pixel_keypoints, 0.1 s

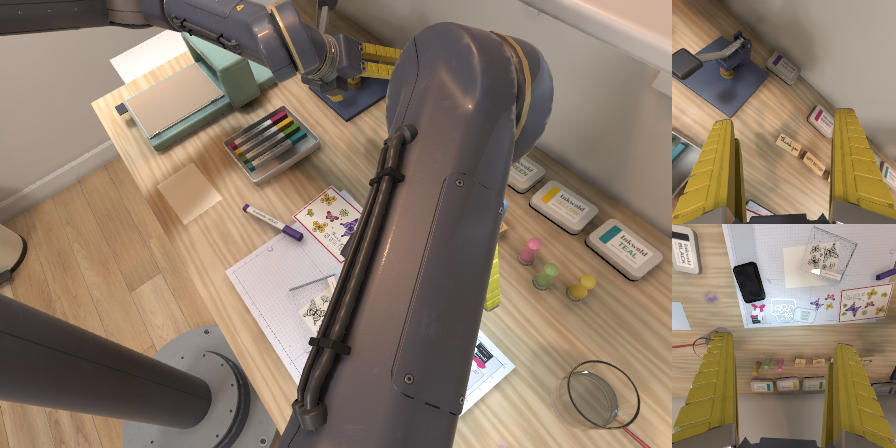R 116 40 469, 14 50 85, -45 -73 51, 110. L 64 -266 747, 57 -9 82, 82 -9 -57, 110. Camera 671, -14 -50 -85

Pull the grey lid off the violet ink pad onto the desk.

R608465500 L513267545581279531520281533
